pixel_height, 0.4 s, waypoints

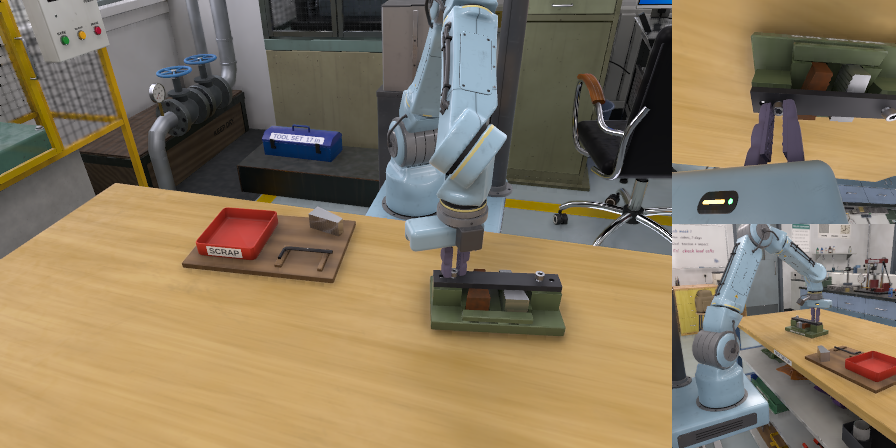R 153 468 601, 0 100 1, 99 0 14, 11. Camera 549, -4 53 84, 100 7 0

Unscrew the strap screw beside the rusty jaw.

R454265081499398499489
